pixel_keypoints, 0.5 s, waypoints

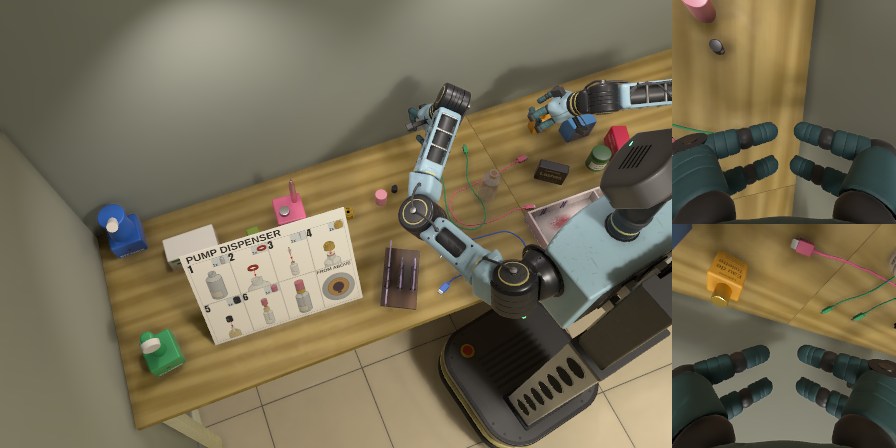R 539 -305 1601, -44 -4 90, -68 67 -30, 23, tips 19 -20 109, 19 19 109, -19 19 109, -19 -19 109. L 234 -250 1644, -23 23 95, -40 -91 13, 13, tips 19 16 107, 19 -13 106, -19 -13 106, -19 13 106. Base. Camera 1472, -3 -46 -89

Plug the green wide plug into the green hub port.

R731322500702323501691339499t500500500i500501501m500501501r500499501 L623340527603372521616380522t500502502i500495503m500495503r500505503 B500500500
